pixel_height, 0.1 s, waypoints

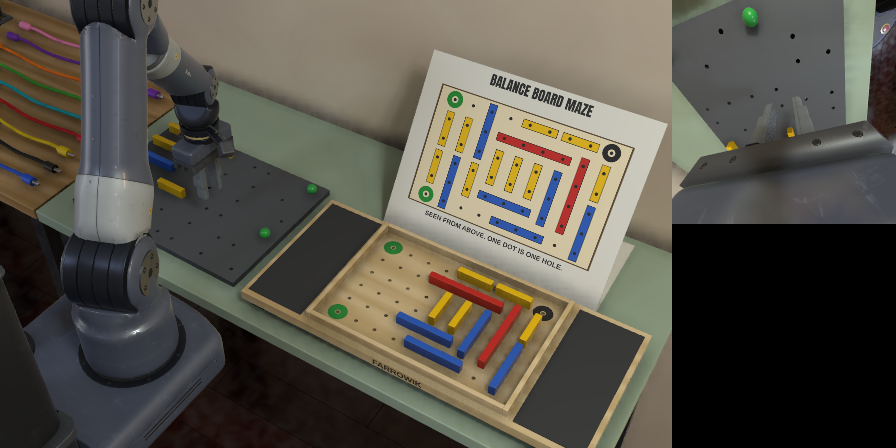R -257 1040 1223, 0 100 -1, -56 -1 -83, 26. Base. Camera 1130, -1 68 73, 100 2 0

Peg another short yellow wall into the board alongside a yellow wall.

R176169081501499501500 B500500500
